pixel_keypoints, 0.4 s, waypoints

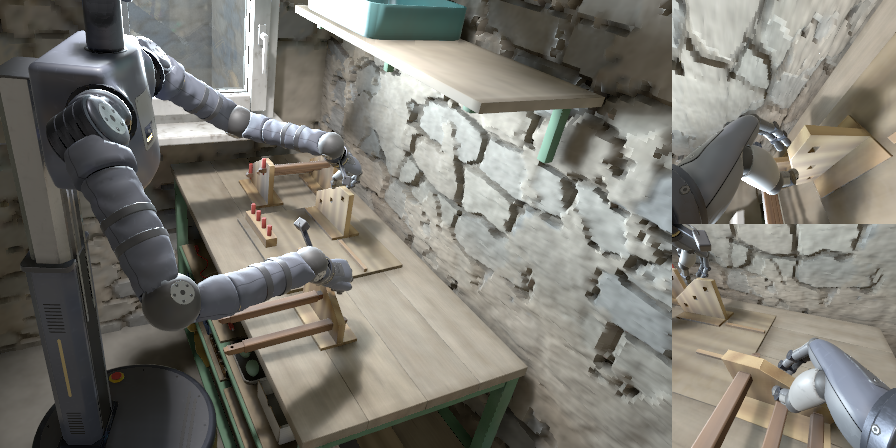R -27 139 1304, -32 43 84, 90 -14 42, 13, tips 16 32 124, 24 60 126, 7 60 125, -10 43 56, -22 42 51. L 17 -123 1651, -34 48 81, -87 16 -46, 36, tips 15 -21 125, 24 -72 126, 7 -72 125, -10 -40 66, -21 -39 59. Base. Camera 907, 12 -85 -51

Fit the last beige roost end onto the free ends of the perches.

R504557501484586503491583499t501514496i498491497m500493497r500500500l501499500 L514418519492452517509447519t500501500i500500500r500500500l500500500 B500500500
